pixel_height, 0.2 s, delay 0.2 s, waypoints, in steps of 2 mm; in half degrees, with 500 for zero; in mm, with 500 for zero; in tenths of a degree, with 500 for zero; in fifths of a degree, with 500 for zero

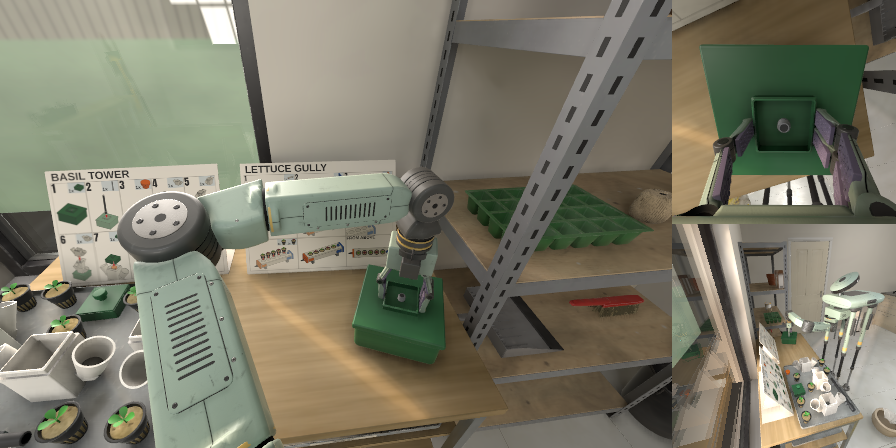R 140 462 379, 0 100 1, 96 0 -27, 72. Base. Head -18 36. Camera 1362, 0 59 81, 100 0 0

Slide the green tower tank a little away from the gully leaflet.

R401294451500502500512 B500500500
